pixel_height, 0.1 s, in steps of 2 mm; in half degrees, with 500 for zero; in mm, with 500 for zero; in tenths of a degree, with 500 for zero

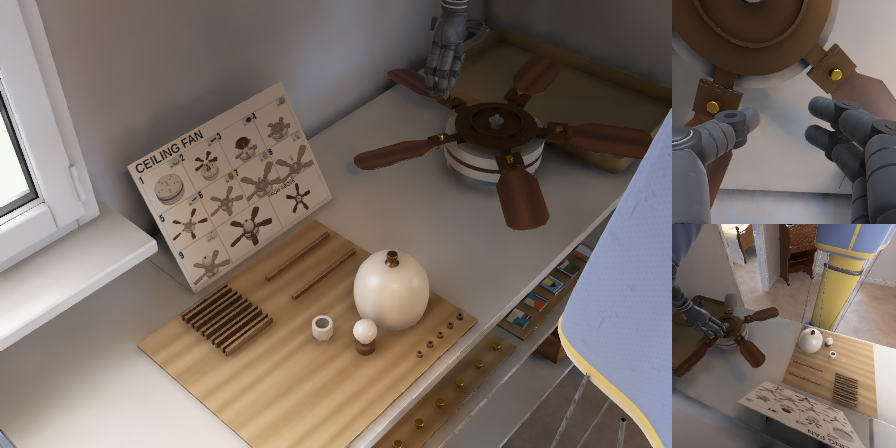R 229 990 1603, -7 98 -19, -51 -20 -84, 44, tips 0 -34 177, 15 32 178, -15 33 178. Base. Camera 1996, -2 66 75, 100 3 0

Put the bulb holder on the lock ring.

R434098502502472500501t500500500i500500500m500500500 B500500500
